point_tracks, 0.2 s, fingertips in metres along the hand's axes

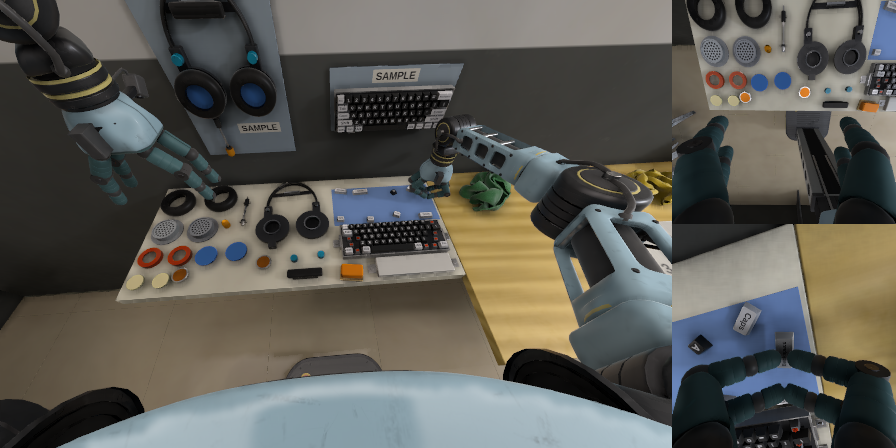R 282 -89 715, -2 62 78, 99 15 -9, 4, tips 19 -10 109, 19 11 109, -19 7 108, -19 -6 108. L -265 -59 352, 0 57 82, 100 -6 5, 112, tips 19 66 131, 19 -66 131, -19 -66 131, -19 66 131. Camera 557, 0 -57 -82
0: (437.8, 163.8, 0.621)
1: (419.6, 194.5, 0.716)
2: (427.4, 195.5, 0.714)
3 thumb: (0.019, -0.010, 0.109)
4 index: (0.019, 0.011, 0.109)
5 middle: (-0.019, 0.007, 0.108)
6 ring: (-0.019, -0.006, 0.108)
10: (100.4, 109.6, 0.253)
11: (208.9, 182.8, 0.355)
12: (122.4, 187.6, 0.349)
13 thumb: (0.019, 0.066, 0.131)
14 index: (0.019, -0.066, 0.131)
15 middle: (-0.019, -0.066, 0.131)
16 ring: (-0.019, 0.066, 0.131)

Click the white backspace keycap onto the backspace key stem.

0: (439.6, 166.9, 0.600)
1: (420.9, 198.4, 0.694)
2: (427.3, 200.6, 0.689)
3 thumb: (0.019, -0.007, 0.108)
4 index: (0.019, 0.007, 0.106)
5 middle: (-0.019, 0.005, 0.106)
6 ring: (-0.019, -0.005, 0.107)
10: (100.4, 109.7, 0.253)
11: (208.9, 182.8, 0.355)
12: (122.3, 187.6, 0.349)
